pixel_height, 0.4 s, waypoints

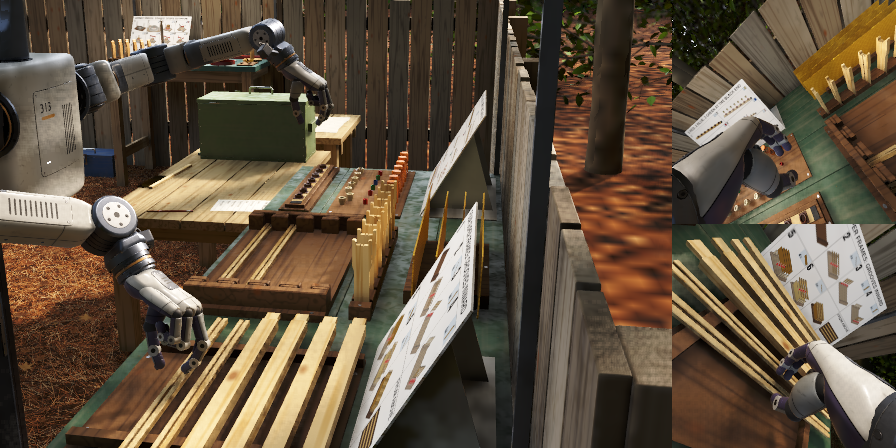R -239 558 1086, -5 97 -25, 98 0 -17, 27, tips 15 26 124, 24 68 125, 7 68 125, -10 41 66, -22 39 60. L -63 360 1959, 0 100 0, -99 0 17, 29, tips 15 -25 124, 24 -69 125, 6 -69 125, -10 -40 66, -21 -39 60. Base. Camera 603, 0 30 95, 100 0 0

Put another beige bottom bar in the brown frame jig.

R174371028502501499500t500499500i500501500r500500500l500500500 L309118243500500500500t500500500i500500500m500500500r500500500l500500500 B500500500
